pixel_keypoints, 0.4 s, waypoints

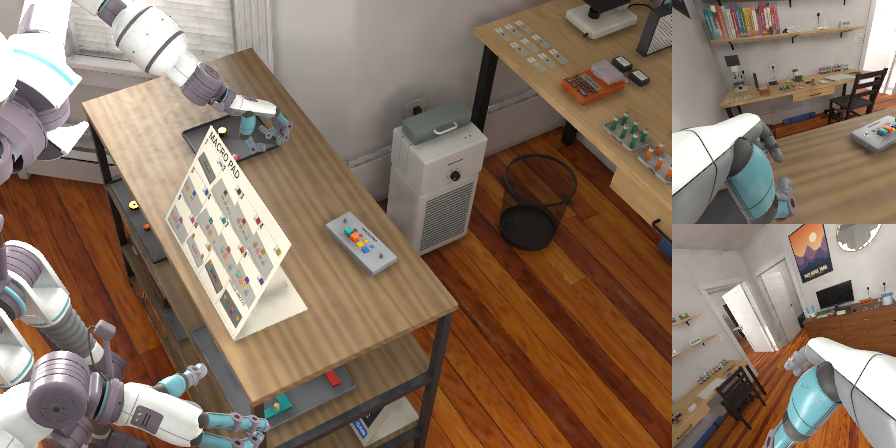R -167 270 1340, 59 -2 81, 69 53 -49, 119, tips 21 -14 152, 30 130 154, 6 130 155. L -170 -200 2310, 25 85 46, -87 41 -27, 14, tips 24 -34 133, 26 -83 135, 9 -54 92. Base. Camera 1702, 2 -66 -75

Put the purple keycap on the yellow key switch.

R332783500363720500420805500t500500500 L381318516382371531394366530t500500500i500500500m500500500 B500500500
